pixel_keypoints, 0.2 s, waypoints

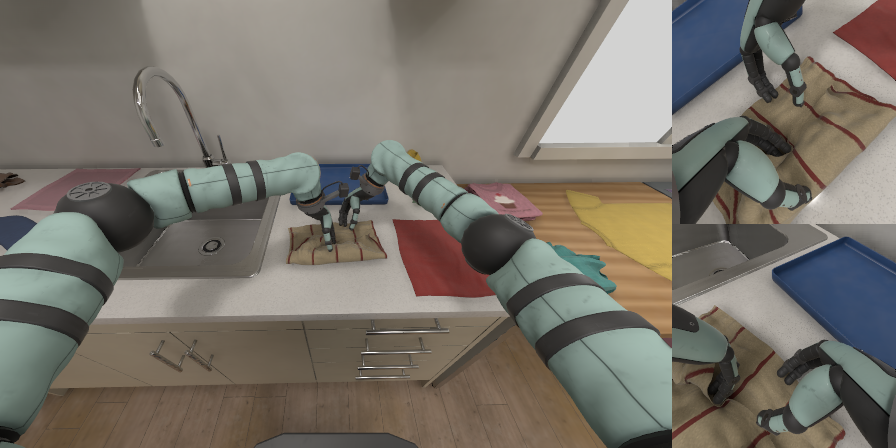R 31 0 623, -24 97 10, -39 -19 90, 42, tips 12 12 105, 18 67 105, 4 67 105. L -14 50 564, 23 96 15, -4 16 -99, 42, tips 13 -12 105, 18 -67 105, 3 -66 105. Base. Head 0 35. Camera 1363, 0 -73 -68

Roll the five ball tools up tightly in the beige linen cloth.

R520435501515503495504496507t500501500i500500500m500504501 L482459497494534504494526491t500500500i500500500m500500500 B500500500
